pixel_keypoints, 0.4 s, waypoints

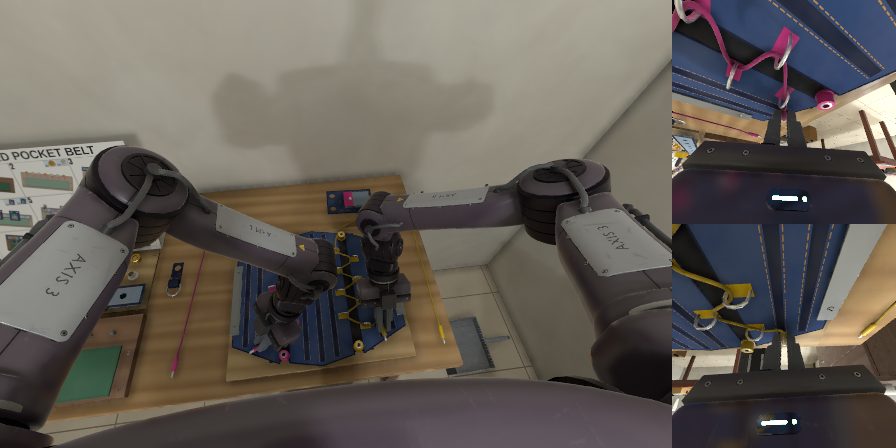R 111 235 702, 6 93 37, 99 -11 11, 8. L -168 267 678, -46 72 51, 56 69 -46, 8. Base. Camera 1591, 0 -57 -82

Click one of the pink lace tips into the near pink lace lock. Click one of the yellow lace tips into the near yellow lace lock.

R553594432542651469550647473 L428638431425681474420669469 B499500500
